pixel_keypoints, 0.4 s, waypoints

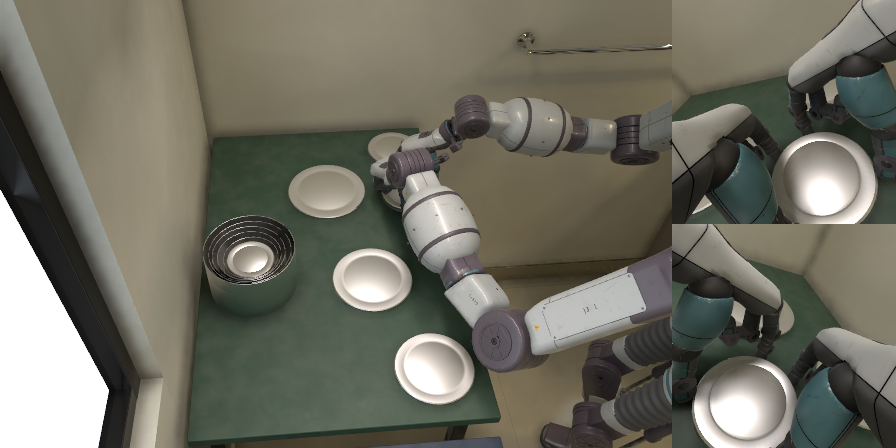R 207 -120 1664, -7 78 62, -89 -33 31, 63, tips 21 -1 153, 20 111 154, 9 54 84. L 147 -72 1618, 13 61 78, 57 60 -56, 63, tips 21 0 153, 21 -111 155, 9 -55 84. Base. Camera 1141, 0 -69 -72

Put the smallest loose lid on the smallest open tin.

R581375497585436499562425495t501514501i502489501m500500496 L550409497561466500546445494t501487501i501507501m500499495 B500500500
